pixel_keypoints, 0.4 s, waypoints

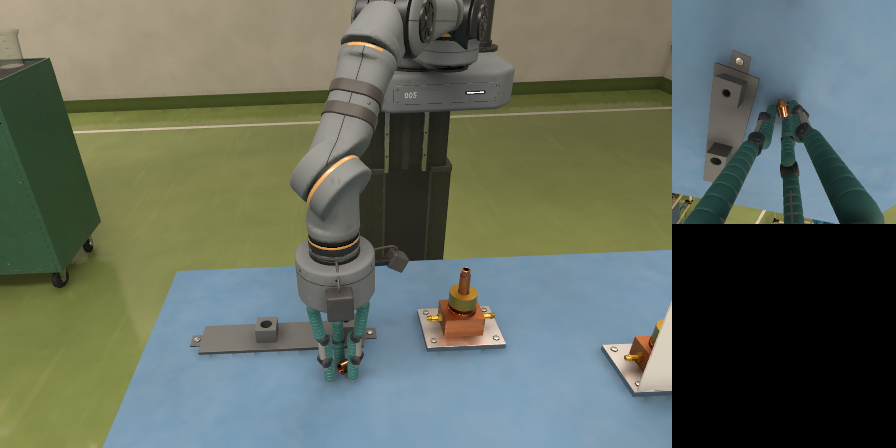R 7 204 719, 4 86 50, 90 18 -39, 23. Base. Camera 554, -3 -86 -50

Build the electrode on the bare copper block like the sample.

R499610504494696511511717498
